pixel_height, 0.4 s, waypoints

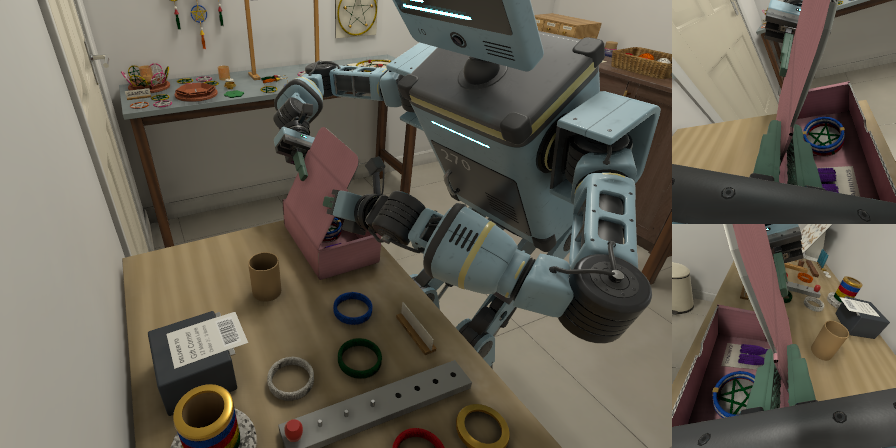R -67 473 896, 23 34 -91, -80 -48 -37, 9. L -8 470 771, -55 33 77, 80 48 36, 8. Base. Camera 626, 0 56 83, 100 0 0

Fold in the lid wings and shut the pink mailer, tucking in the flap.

R314179137487501527492 L340206141488500528514 B500500500
